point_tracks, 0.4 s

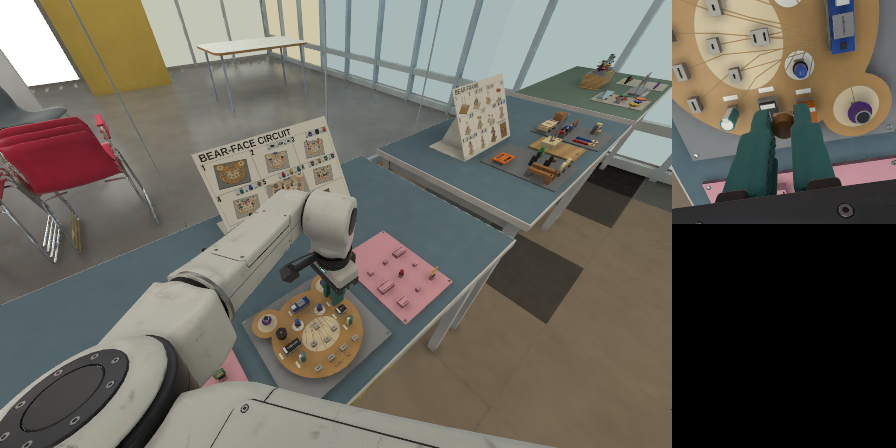R -5 154 580, 0 74 67, -63 -52 57, 16. Base. Camera 585, 0 -74 -67
0: (331.9, 257.7, 0.499)
1: (337.9, 299.1, 0.570)
2: (327.4, 287.9, 0.591)
base: (0.000, 0.000, 0.000)

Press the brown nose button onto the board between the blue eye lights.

0: (311.2, 282.6, 0.482)
1: (317.6, 319.5, 0.557)
2: (311.9, 312.6, 0.569)
